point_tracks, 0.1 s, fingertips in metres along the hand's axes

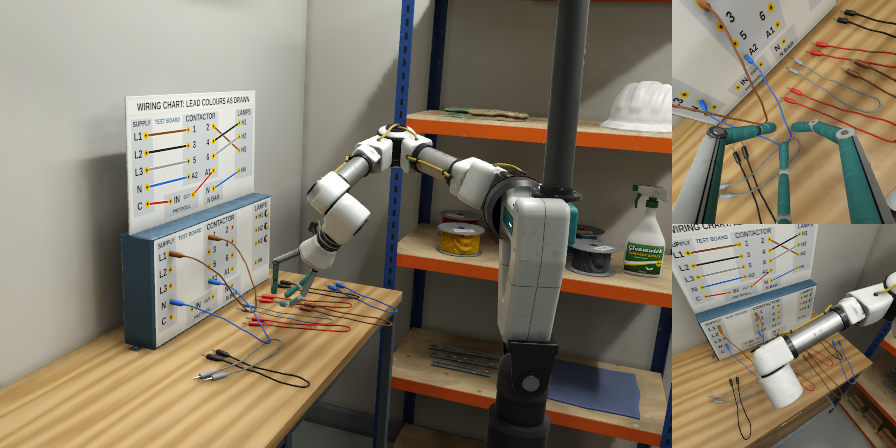R -130 173 1582, -54 65 54, 81 58 11, 27, tips 0 -20 199, 17 10 200, -18 10 199. Base. Camera 1525, 5 -97 -24
0: (306.9, 264.0, 1.517)
1: (273.3, 288.8, 1.579)
2: (289.1, 300.0, 1.584)
3 thumb: (0.000, -0.020, 0.199)
4 index: (0.017, 0.010, 0.200)
5 middle: (-0.018, 0.010, 0.199)
base: (0.000, 0.000, 0.000)

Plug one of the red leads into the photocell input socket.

0: (314.8, 265.6, 1.594)
1: (281.0, 291.8, 1.645)
2: (296.0, 302.9, 1.649)
5 middle: (-0.018, 0.010, 0.200)
